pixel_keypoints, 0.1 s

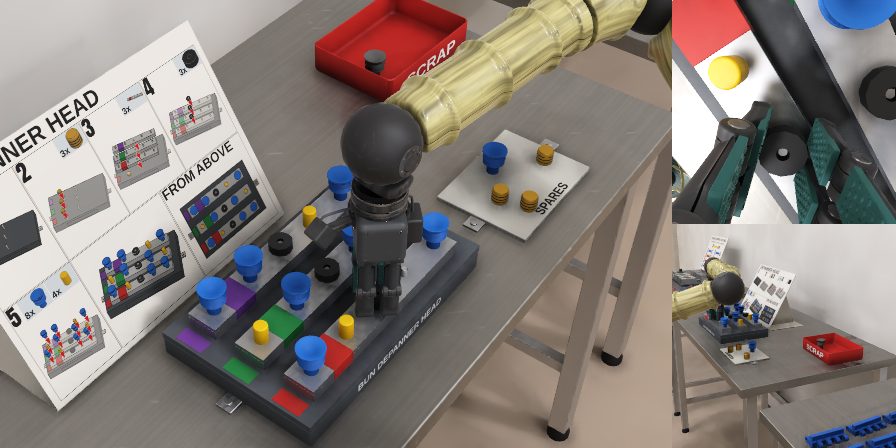R 47 81 1256, 0 71 70, -9 -70 71, 28. Base. Camera 1871, 0 -71 -70

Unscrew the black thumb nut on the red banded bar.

R542493500542626498537571503 B500500500
